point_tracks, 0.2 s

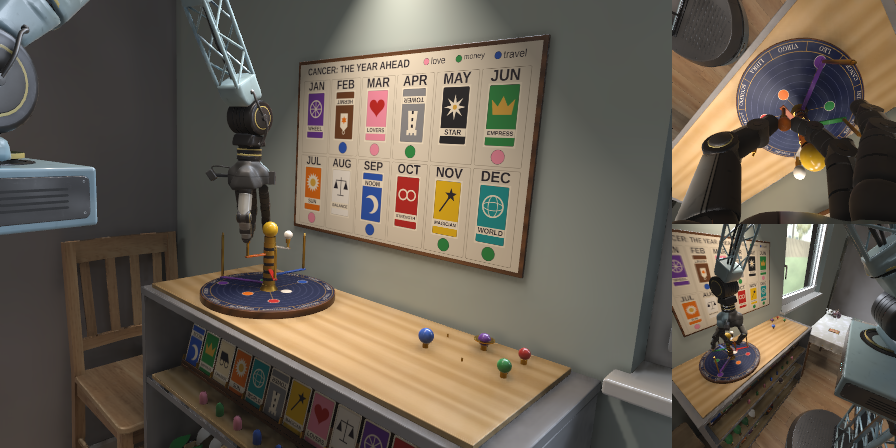R -218 19 1235, -5 98 17, 2 -17 99, 13, tips 0 -19 175, 30 95 176, 0 17 177, -30 95 176. Camera 1301, 5 -99 -16
0: (247.9, 182.3, 1.215)
1: (245.8, 231.9, 1.219)
2: (248.3, 229.5, 1.251)
3: (0.000, -0.019, 0.175)
4: (0.030, 0.095, 0.176)
5: (0.000, 0.017, 0.177)
6: (-0.030, 0.095, 0.176)

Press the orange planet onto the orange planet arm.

0: (247.8, 186.0, 1.217)
1: (246.2, 235.0, 1.227)
2: (247.8, 233.5, 1.247)
3: (0.000, 0.007, 0.163)
5: (0.000, -0.022, 0.155)
